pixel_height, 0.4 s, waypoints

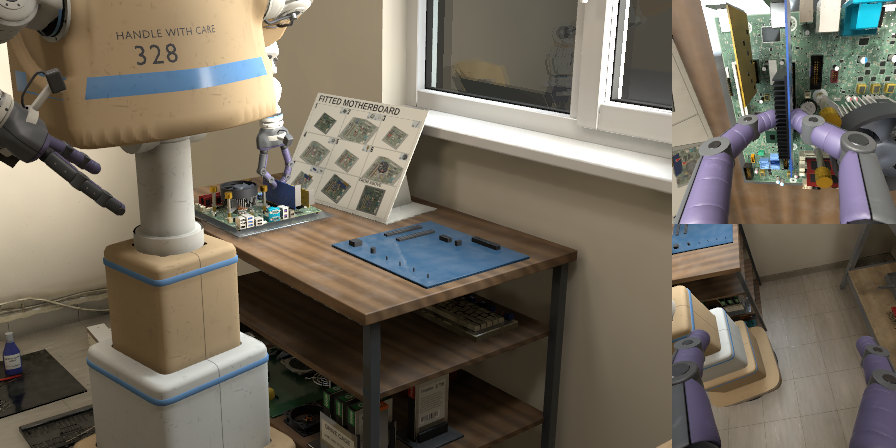R -299 281 1065, 65 65 39, 42 12 -90, 126, tips 0 -74 146, 0 74 147. L -155 565 2153, 7 100 5, -80 8 -60, 6, tips 0 11 145, 0 -11 146. Base. Camera 651, 0 30 95, 100 1 0

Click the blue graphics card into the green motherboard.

R101184370 L277183079500500500494t500471483i500543467 B500500500
